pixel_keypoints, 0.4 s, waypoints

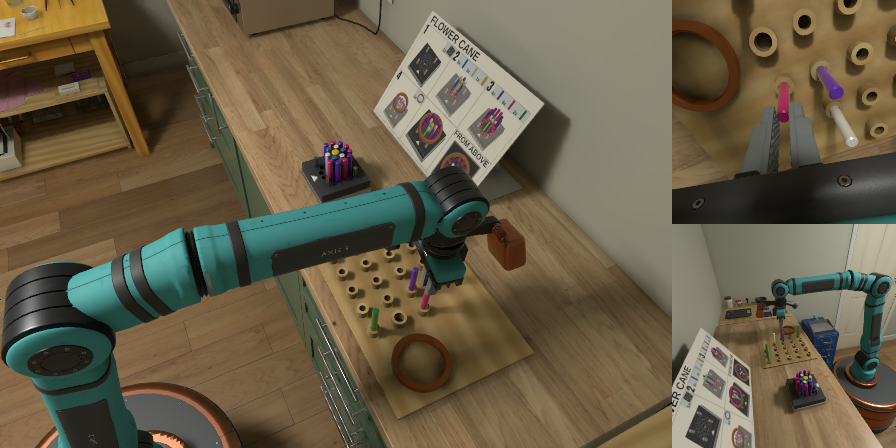R 171 111 890, 0 64 77, -24 -75 62, 11. Camera 861, 0 -64 -77

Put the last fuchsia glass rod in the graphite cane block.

R607471427597547438593534431
